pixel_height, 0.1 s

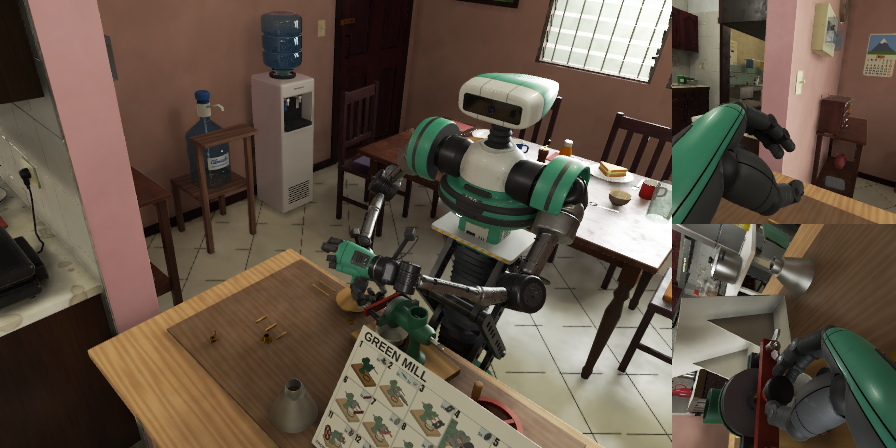R 153 885 1064, 60 -6 -80, -73 37 -57, 25, tips 16 27 123, 24 66 124, 6 68 125, -10 40 65, -21 39 59. L 30 704 1018, -38 52 77, 85 52 7, 30, tips 15 -24 125, 23 -69 126, 6 -70 126, -10 -40 66, -21 -39 60. Base. Camera 1026, 2 52 85, 100 -4 0

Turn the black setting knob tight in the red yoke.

R377295141518498476484t504535485i497483494m499481492r500500497l501501498 L337250323500500500499t500500500i500500500m500500500l500500500 B500500500
